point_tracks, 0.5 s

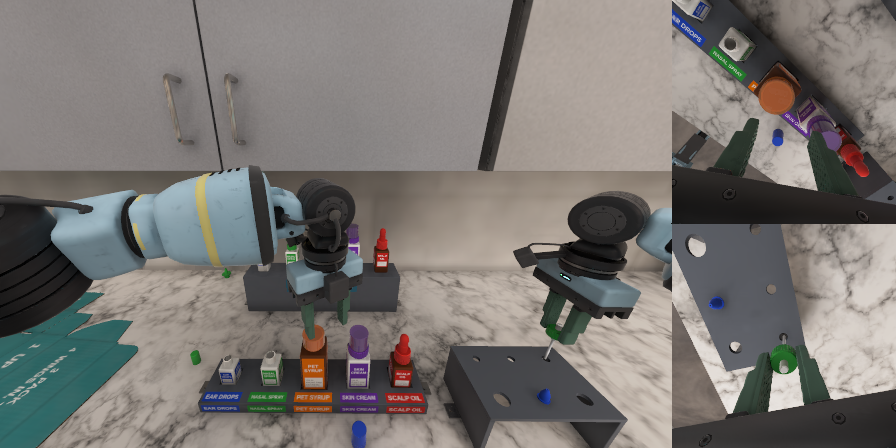R 392 185 395, 0 94 34, 1 -34 94, 25. L -16 169 385, 0 94 35, 87 -18 46, 52. Base. Camera 473, 0 -94 -34
0: (583.0, 268.8, 0.354)
1: (569.5, 338.5, 0.374)
2: (545.8, 318.2, 0.417)
10: (324.3, 260.3, 0.343)
11: (343.5, 313.9, 0.402)
12: (306.2, 329.7, 0.369)
base: (0.000, 0.000, 0.000)

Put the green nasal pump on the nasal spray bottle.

0: (552.3, 250.3, 0.338)
1: (544.3, 322.8, 0.360)
2: (516.1, 306.4, 0.396)
10: (241.1, 274.6, 0.314)
11: (274.7, 330.4, 0.373)
12: (227.5, 349.0, 0.339)
